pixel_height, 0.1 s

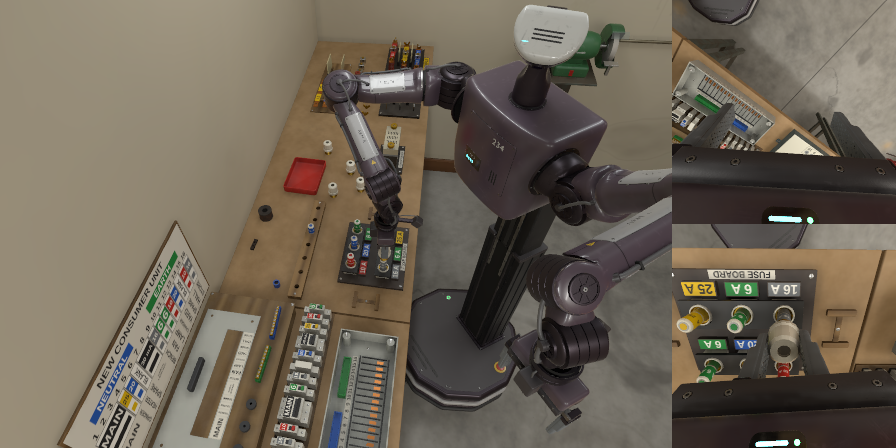R 91 1113 809, 0 100 -1, -8 -1 -100, 33. L 283 779 261, 0 100 0, 43 0 -90, 110. Base. Camera 1249, -4 77 63, 100 5 0

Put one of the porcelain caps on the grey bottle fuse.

R384249134500500500490 L528392470 B500500500
